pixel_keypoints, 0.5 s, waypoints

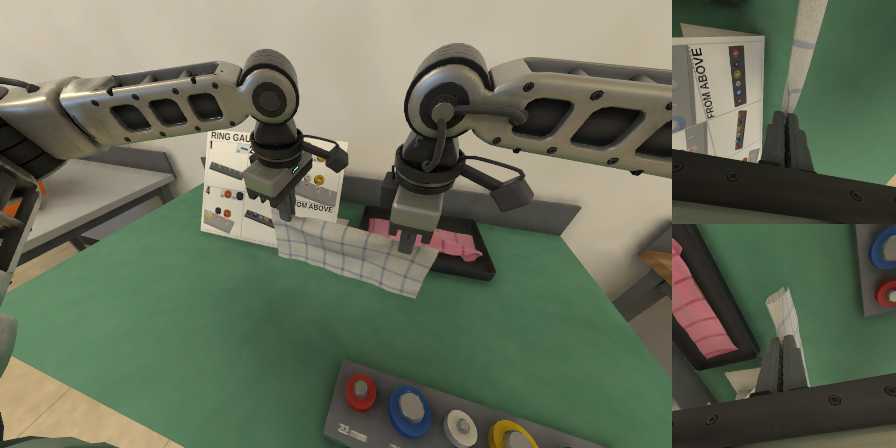R 109 30 345, 7 68 73, -38 69 -61, 2. L -89 -21 413, -8 63 77, -41 68 -60, 2. Base. Camera 428, 0 -81 -59

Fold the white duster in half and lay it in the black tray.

R662426629628489628629502647 L520404573510474593514458587 B500500500
